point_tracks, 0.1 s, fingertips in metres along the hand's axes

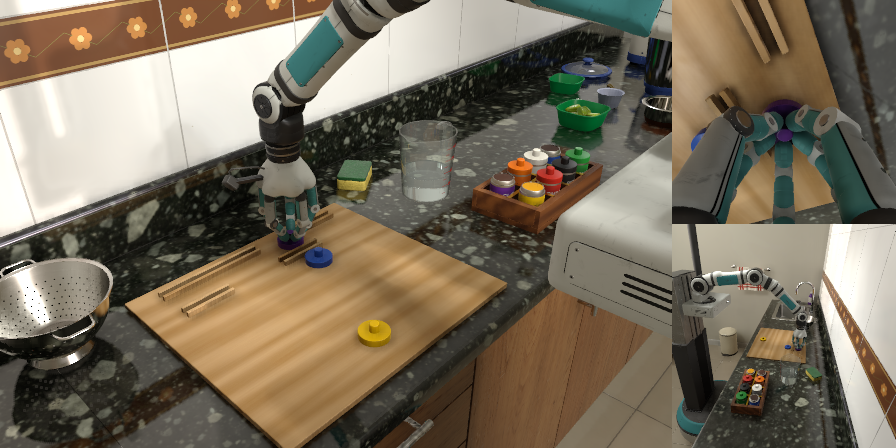R -86 11 1129, 3 86 51, 58 -43 69, 16, tips 0 -15 147, 15 -5 147, 9 13 147, -10 14 147, -16 -5 147. Base. Camera 1463, -3 -86 -50
0: (284.1, 170.8, 1.068)
1: (282.8, 233.4, 1.116)
2: (295.1, 224.8, 1.142)
3 thumb: (0.000, -0.015, 0.147)
4 index: (0.015, -0.005, 0.147)
5 middle: (0.009, 0.013, 0.147)
6 ring: (-0.010, 0.014, 0.147)
7 little: (-0.016, -0.005, 0.147)
base: (0.000, 0.000, 0.000)

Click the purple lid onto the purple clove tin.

0: (284.1, 170.2, 1.068)
1: (285.6, 230.9, 1.122)
2: (292.3, 226.2, 1.136)
3 thumb: (0.000, -0.011, 0.146)
4 index: (0.009, -0.003, 0.146)
5 middle: (0.005, 0.008, 0.146)
6 ring: (-0.006, 0.009, 0.146)
7 little: (-0.010, -0.003, 0.146)
